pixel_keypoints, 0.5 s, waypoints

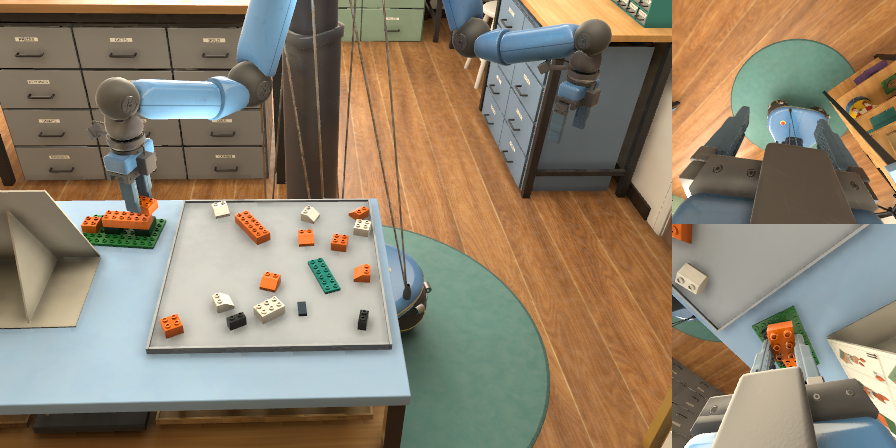R -394 -46 1275, -2 80 60, -34 56 -75, 30. L 545 -222 1499, -2 80 60, -74 39 -55, 94. Base. Camera 1698, 2 -80 -60

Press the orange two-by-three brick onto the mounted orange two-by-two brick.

R240383516255455507251463524 L741287500 B500500500
